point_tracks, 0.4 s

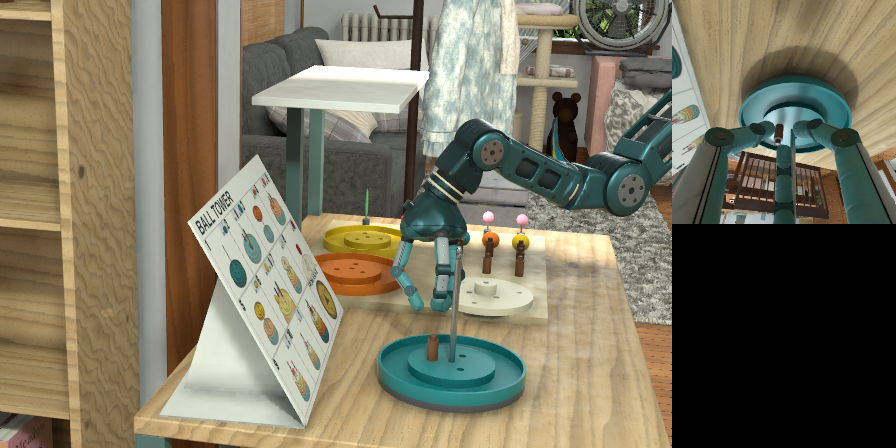R 142 113 1434, -3 99 -13, 94 -2 -34, 26, tips 0 -21 152, 18 10 152, -19 11 152. Base. Camera 585, 3 -96 -27
0: (432.6, 219.2, 1.450)
1: (416.4, 299.9, 1.442)
2: (446.8, 300.2, 1.426)
3: (0.000, -0.021, 0.152)
4: (0.018, 0.010, 0.152)
5: (-0.019, 0.011, 0.152)
base: (0.000, 0.000, 0.000)

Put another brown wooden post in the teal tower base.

0: (455.2, 207.1, 1.528)
1: (428.3, 279.6, 1.542)
2: (456.2, 285.2, 1.524)
4: (0.019, 0.010, 0.152)
5: (-0.019, 0.010, 0.152)
base: (0.000, 0.000, 0.001)
